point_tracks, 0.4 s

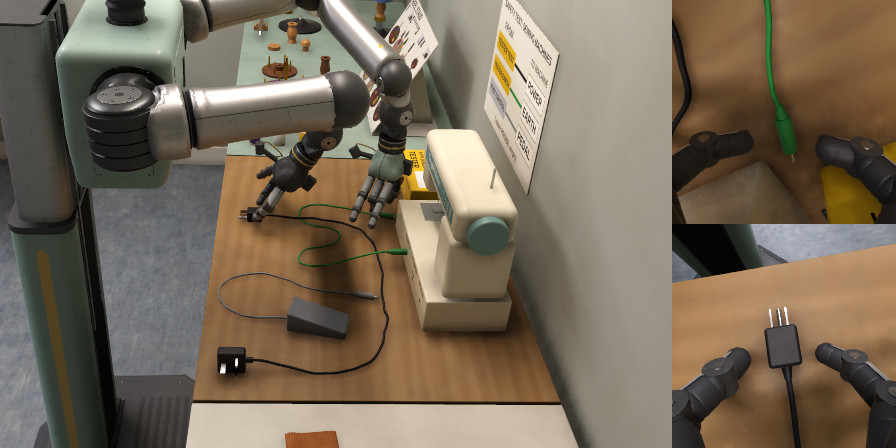R -167 -38 1734, -62 65 44, 4 -53 84, 47, tips 0 -34 145, 23 102 129, 0 31 146, -23 102 129. L 107 -37 1779, -9 86 51, 50 -40 76, 40, tips 0 30 129, 23 -102 129, 0 -28 131, -23 -102 129. Base. Camera 953, 6 -84 -54
0: (291.4, 168.7, 1.681)
1: (257.3, 213.8, 1.706)
2: (261.1, 198.1, 1.763)
3: (0.000, -0.034, 0.145)
4: (0.023, 0.102, 0.129)
5: (0.000, 0.031, 0.146)
6: (-0.023, 0.102, 0.129)
10: (388.8, 158.9, 1.718)
11: (388.4, 201.4, 1.802)
12: (376.2, 211.8, 1.756)
13: (0.000, 0.030, 0.129)
14: (0.023, -0.102, 0.129)
15: (0.000, -0.028, 0.131)
16: (-0.023, -0.102, 0.129)
base: (0.000, 0.000, 0.000)

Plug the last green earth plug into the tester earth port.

0: (291.0, 174.7, 1.689)
1: (257.3, 217.6, 1.720)
2: (260.4, 205.1, 1.765)
3: (0.000, -0.026, 0.145)
5: (0.000, 0.023, 0.146)
10: (387.7, 168.4, 1.730)
11: (386.0, 211.2, 1.809)
12: (376.7, 219.4, 1.774)
13: (0.000, 0.024, 0.129)
15: (0.000, -0.019, 0.131)
